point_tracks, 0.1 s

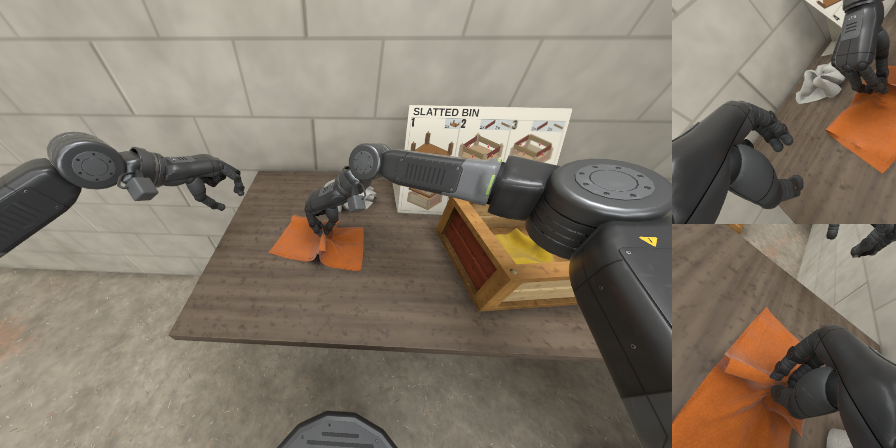R -34 16 574, 1 71 71, -99 -11 12, 0, tips 15 39 124, 23 51 125, 2 47 124, -10 43 56, -22 42 51. L -245 -61 511, 20 52 83, -61 73 -31, 36, tips 15 -21 124, 23 -72 125, 6 -72 125, -10 -40 66, -22 -39 60. Base. Head 3 35. Camera 468, -1 -71 -70
0: (319.0, 191.6, 0.489)
1: (325.7, 229.7, 0.573)
2: (318.0, 228.8, 0.576)
3: (0.015, 0.039, 0.124)
4: (0.023, 0.051, 0.125)
5: (0.002, 0.047, 0.124)
6: (-0.010, 0.043, 0.056)
7: (-0.022, 0.042, 0.051)
10: (189.0, 156.3, 0.412)
11: (218.4, 205.1, 0.503)
12: (237.0, 188.2, 0.520)
13: (0.015, -0.021, 0.124)
14: (0.023, -0.072, 0.125)
15: (0.006, -0.072, 0.125)
16: (-0.010, -0.040, 0.066)
17: (-0.022, -0.039, 0.060)
base: (0.000, 0.000, 0.000)
head: (0.050, 0.618)

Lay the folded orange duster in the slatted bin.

0: (318.6, 184.3, 0.476)
1: (325.4, 224.5, 0.560)
2: (317.6, 223.6, 0.562)
3: (0.018, 0.062, 0.114)
4: (0.020, 0.041, 0.121)
5: (0.005, 0.039, 0.119)
6: (-0.010, 0.044, 0.055)
7: (-0.021, 0.041, 0.052)
10: (189.2, 156.4, 0.412)
11: (218.6, 205.2, 0.503)
12: (237.1, 188.3, 0.521)
15: (0.006, -0.073, 0.125)
17: (-0.021, -0.039, 0.060)
head: (0.052, 0.617)
